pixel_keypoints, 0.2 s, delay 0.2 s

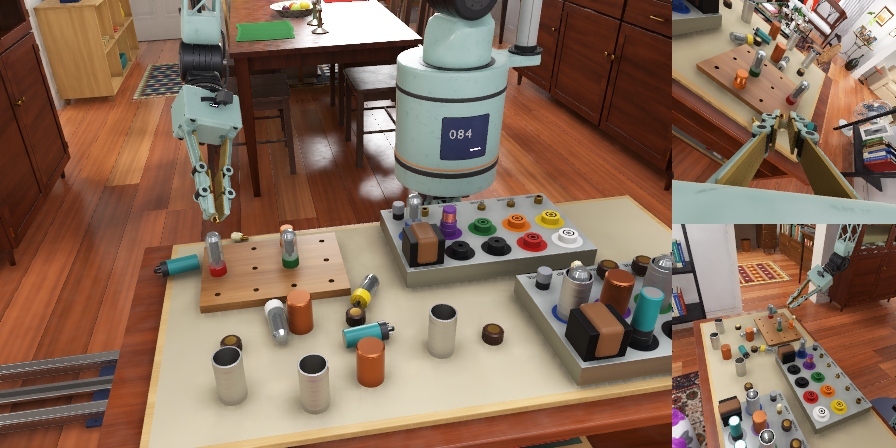R -228 -34 1088, 17 91 -37, -82 -8 -56, 15. Base. Camera 617, -3 -86 -52

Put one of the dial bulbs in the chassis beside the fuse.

R383387494401469498390467496 B500500500
